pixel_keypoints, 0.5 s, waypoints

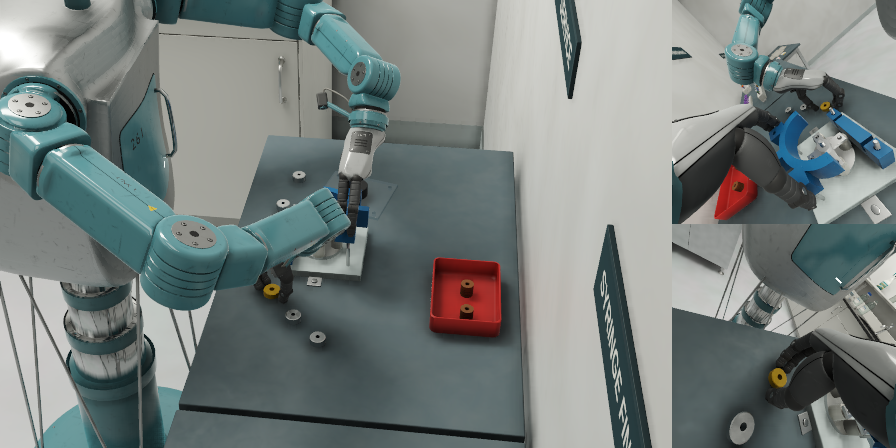R -104 105 1588, 0 79 61, -68 -44 58, 35, tips 15 22 124, 24 72 125, 6 72 125. L 21 -24 1625, -8 85 52, 11 -51 85, 96, tips 15 12 122, 21 -111 121, 4 -110 124. Base. Camera 1062, 0 -80 -61

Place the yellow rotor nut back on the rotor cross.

R433508500448608499424581501t500500500i500500500m500500500 L518399508515468507508518510t499483504i499512504m500507501
